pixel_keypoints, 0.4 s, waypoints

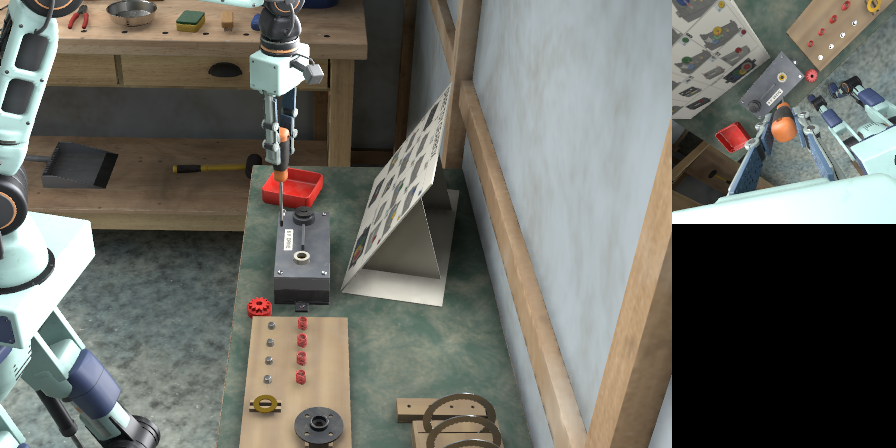R -98 -136 1566, -3 83 56, -50 47 -73, 32. Base. Camera 1051, 3 -83 -56

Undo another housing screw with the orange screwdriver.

R442304479448400469436400491 B500500500
